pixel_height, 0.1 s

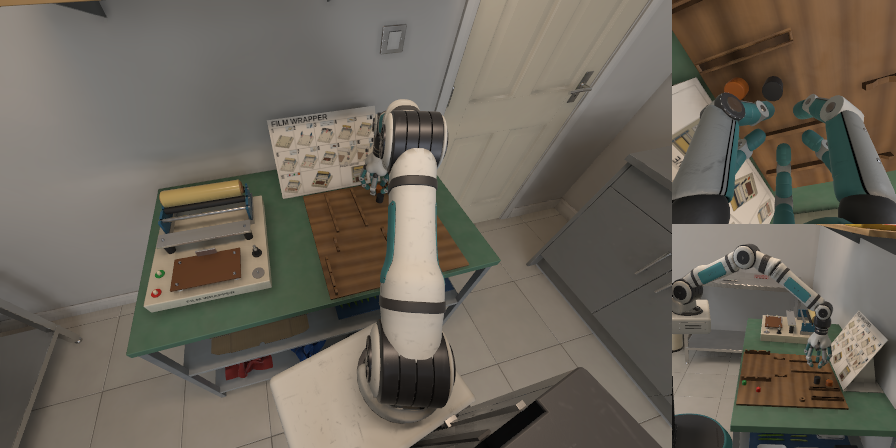R 150 718 771, -1 100 0, -83 -1 -56, 44, tips 0 -30 147, 28 -9 147, 17 24 146, -18 24 147, -29 -10 147. Base. Camera 819, 0 77 64, 100 0 0

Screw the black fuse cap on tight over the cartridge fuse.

R379185091500489499501t500500500i500500500m500500500r501500500l501500500 B500500500
